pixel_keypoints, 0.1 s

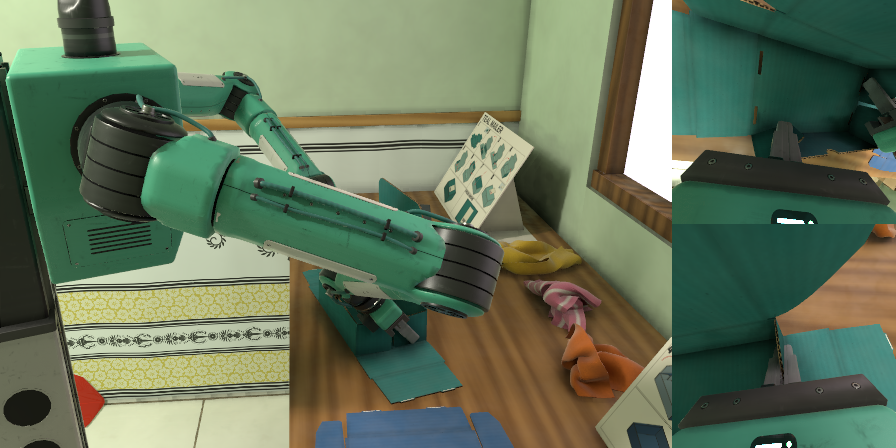R 144 215 1189, 62 62 48, 33 35 -88, 2. L 2 137 1319, 22 97 8, 29 2 -96, 0. Base. Camera 674, -1 -93 -38

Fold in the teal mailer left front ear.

R537617503571665500575671504 L483517490496600490493597490 B500500500
